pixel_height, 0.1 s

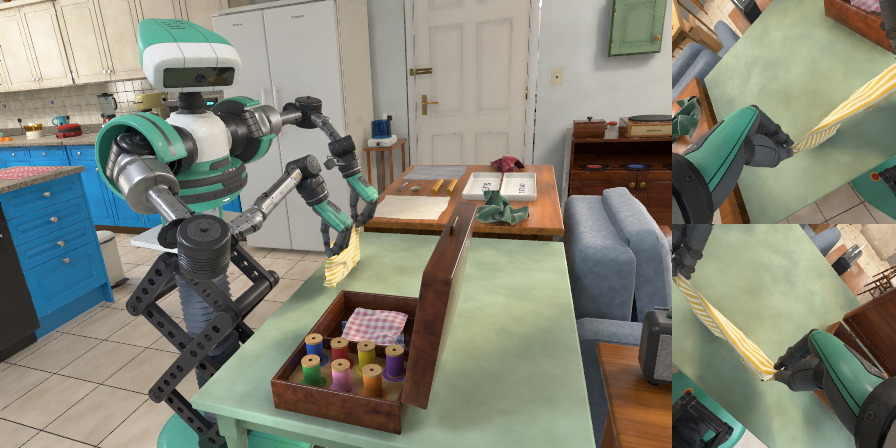R -50 434 1096, -28 96 9, 95 29 -12, 0, tips 15 40 125, 22 52 126, 5 51 125, -13 47 122, -28 48 109. L 27 436 1297, -27 96 10, -85 -29 43, 0, tips 14 -40 125, 22 -50 126, 3 -48 126, -13 -47 122, -28 -49 109. Base. Camera 564, -3 32 95, 100 9 0

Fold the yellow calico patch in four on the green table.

R338257108499500496500t502514495i498490497m500497498r500501500l500501500 L364229106498500497500t503486496i498507497m501504498 B500500500
